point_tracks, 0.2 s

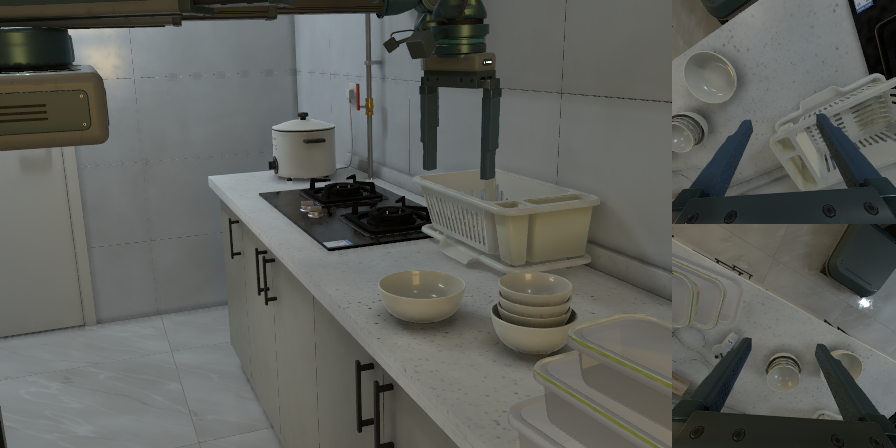R 154 -75 875, 3 96 28, -68 -18 71, 80. L 197 -215 1411, 5 97 24, 6 -24 97, 80. Camera 489, -3 -97 -25
0: (458.2, 67.2, 0.842)
1: (489.6, 168.8, 0.839)
2: (426.4, 159.3, 0.910)
10: (430.4, 57.9, 1.383)
11: (429.5, 115.9, 1.460)
12: (433.4, 120.3, 1.363)

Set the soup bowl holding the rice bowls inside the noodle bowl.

0: (487.1, 65.8, 0.857)
1: (522.1, 164.0, 0.865)
2: (448.9, 157.3, 0.919)
10: (442.6, 58.1, 1.328)
11: (447.6, 118.6, 1.401)
12: (440.5, 123.1, 1.308)
